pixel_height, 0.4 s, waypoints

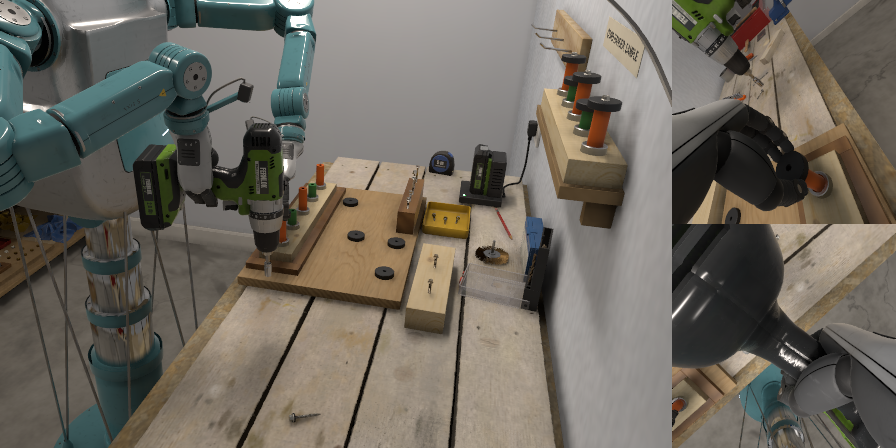R -190 391 922, 9 68 73, -9 74 -67, 0, tips 15 58 109, 21 44 88, 5 37 78. L -97 515 1114, -1 100 -4, -3 4 100, 33, tips 14 -24 124, 22 -72 125, 4 -72 125. Base. Camera 648, 1 44 90, 100 -3 0

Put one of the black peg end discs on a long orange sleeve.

R212186261497500498500t506531472i498488487m501498490 L279211128500500500485t501486497i499509498m500505499 B500500500
